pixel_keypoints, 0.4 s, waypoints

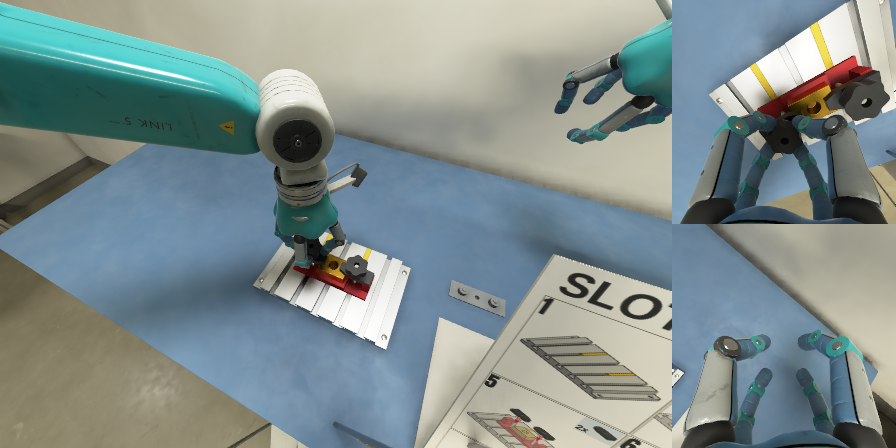R 337 -148 328, 6 13 99, 88 47 -12, 43, tips 0 -28 123, 28 0 123, 0 28 123, -28 0 123. L -40 38 393, 0 63 78, 99 13 -11, 27, tips 0 21 123, 20 0 122, 0 -19 122, -20 0 122. Base. Head -6 52. Camera 412, 0 -61 -79

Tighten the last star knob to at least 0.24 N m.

R869213500724321500770350498i499500500m500500500r500500500 L468453499479544484470522515t500487494i482500491m500518491r517500492 B500500500 E499497
